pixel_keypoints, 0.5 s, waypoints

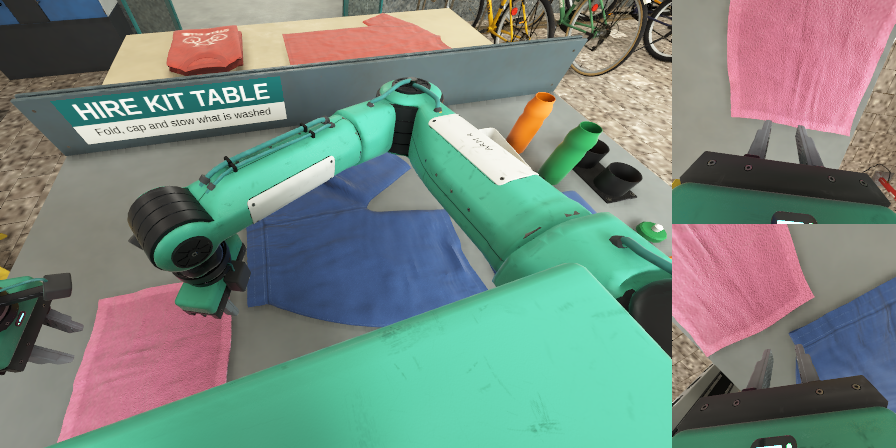R -170 124 471, 1 57 82, 14 -81 56, 33. L -419 184 435, 0 58 82, 19 80 -57, 36. Base. Camera 544, 0 -58 -82

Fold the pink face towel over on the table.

R335624478369685481372636483 L162672516231729512243673511 B500500500
